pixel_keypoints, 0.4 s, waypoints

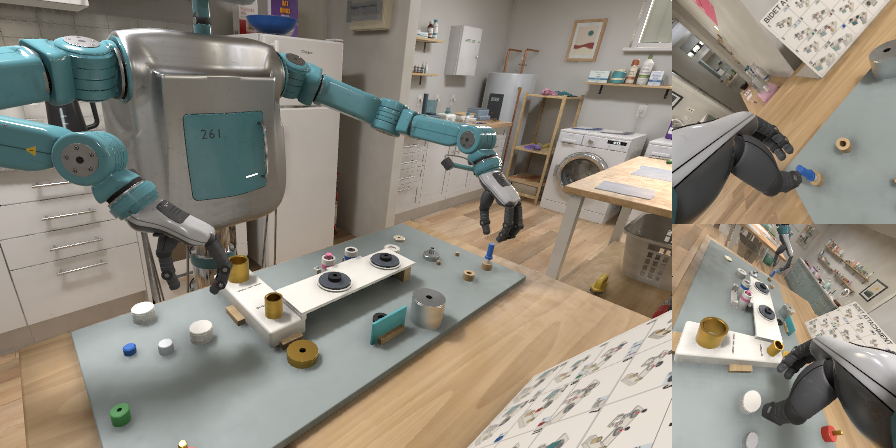R -218 89 569, -3 92 39, 100 2 1, 48, tips 15 15 125, 24 78 126, 6 78 126. L 364 19 841, -3 94 35, -50 -32 81, 26, tips 15 -26 124, 23 -67 126, 7 -67 125. Base. Camera 436, 5 -92 -39

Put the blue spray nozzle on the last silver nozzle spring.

R349476500336584500382585500t500500500i500500500m500500500 L666438502646508505666519499t500500500i500500500m500500500 B500500500
